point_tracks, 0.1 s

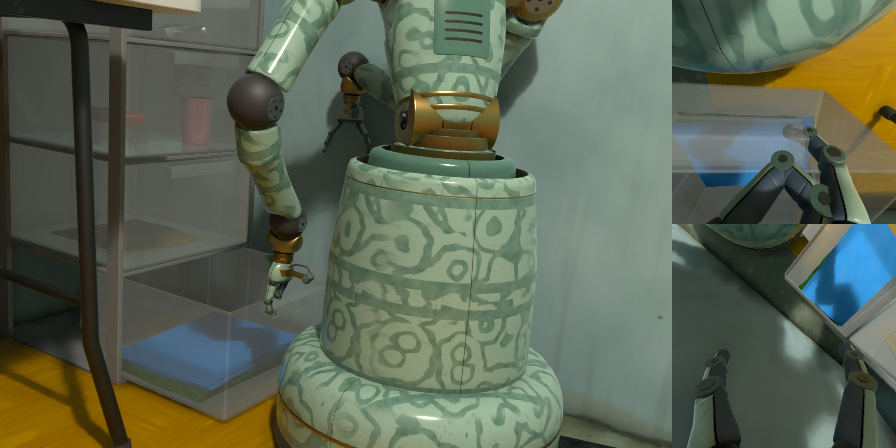R 24 -160 1521, -7 98 21, -98 -3 -22, 83, tips 0 -50 96, 0 49 97. L -110 160 1289, -15 97 20, -54 9 -83, 0, tips 0 4 92, 0 7 32. Camera 627, 8 -97 -21
0: (350.8, 91.9, 1.496)
1: (369.5, 149.8, 1.532)
2: (322.8, 147.3, 1.510)
3: (0.000, -0.050, 0.096)
4: (0.000, 0.049, 0.097)
10: (283.2, 247.7, 1.264)
11: (271.0, 312.1, 1.280)
12: (277.8, 310.0, 1.297)
13: (0.000, 0.004, 0.092)
14: (0.000, 0.007, 0.032)

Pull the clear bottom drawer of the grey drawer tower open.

10: (285.5, 248.0, 1.263)
11: (273.5, 312.5, 1.279)
12: (280.2, 310.3, 1.296)
13: (0.000, -0.003, 0.090)
14: (0.000, -0.003, 0.019)
